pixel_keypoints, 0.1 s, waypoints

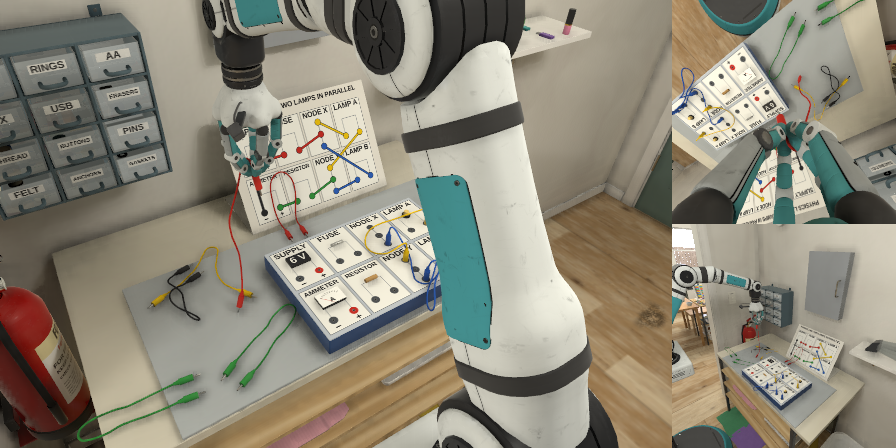R -139 -99 834, -1 77 64, -59 -52 62, 4, tips 0 -6 149, 10 -1 147, 5 10 148, -7 10 148, -11 -2 148. Base. Camera 811, 1 -77 -63

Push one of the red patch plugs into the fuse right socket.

R370311421384420432379412430t500509495i496498498m498494497r504494496l505500497 B500500500
